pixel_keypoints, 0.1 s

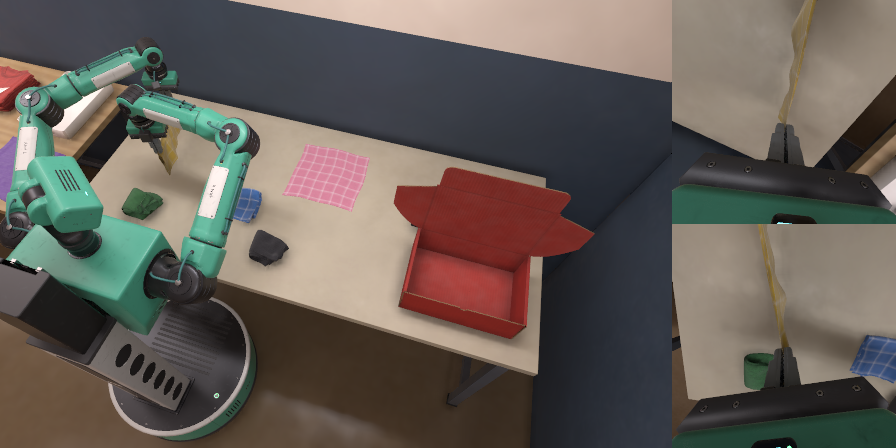R -602 -253 1400, -2 54 84, 100 -6 6, 2. L -613 -447 1526, -2 56 83, -100 5 -5, 2. Base. Camera 2019, 1 -54 -84

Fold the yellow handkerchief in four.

R300348500309387500319387499 L320276501327317501336317501 B500500500
